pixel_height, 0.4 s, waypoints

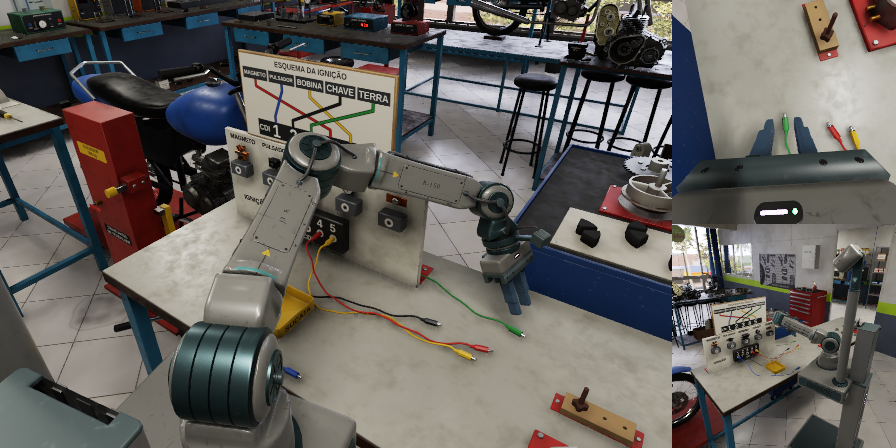R 360 637 696, 32 89 -33, -73 1 -69, 28. Base. Camera 714, -1 54 84, 100 1 0

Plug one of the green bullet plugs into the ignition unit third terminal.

R510325012499501500500 B500500500
